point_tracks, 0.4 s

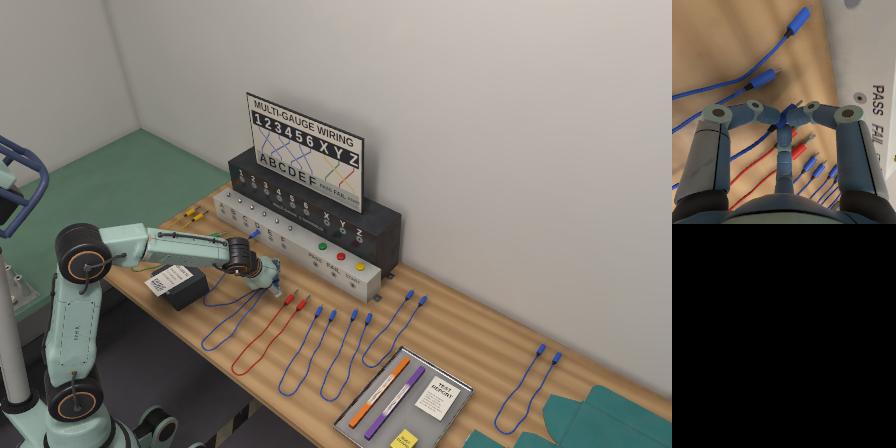R -179 169 1572, 27 36 89, 96 -18 -22, 11, tips 0 -13 132, 10 6 131, -12 8 132. Base. Camera 1186, -3 -76 -65
0: (256.1, 269.8, 1.465)
1: (267.8, 282.4, 1.575)
2: (277.8, 280.7, 1.568)
3: (0.000, -0.013, 0.132)
4: (0.010, 0.006, 0.131)
5: (-0.012, 0.008, 0.132)
base: (0.000, 0.000, 0.000)

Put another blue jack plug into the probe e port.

0: (245.8, 251.7, 1.442)
1: (259.8, 261.6, 1.555)
2: (266.4, 261.2, 1.550)
3: (0.000, -0.007, 0.128)
4: (0.007, 0.004, 0.130)
5: (-0.005, 0.001, 0.127)
